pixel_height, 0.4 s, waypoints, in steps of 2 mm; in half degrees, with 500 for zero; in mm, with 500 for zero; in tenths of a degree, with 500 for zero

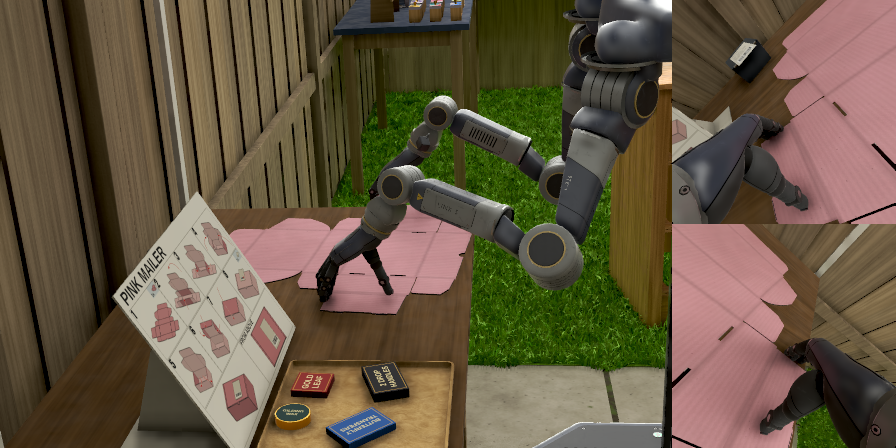R 93 796 2173, 8 100 -2, -97 8 23, 96, tips 15 -12 123, 21 106 124, 4 105 125, -13 107 122, -28 104 102. L -15 794 1730, 8 100 -2, 97 -8 -24, 96, tips 15 12 123, 21 -106 124, 4 -107 125, -13 -107 122, -28 -104 102. Base. Camera 1595, -2 36 93, 100 7 0

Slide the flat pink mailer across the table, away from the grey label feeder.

R405206399500491500500t500500500i500500500m500499500 L384291400500491499500t500500500i500500500m500503500 B500500500
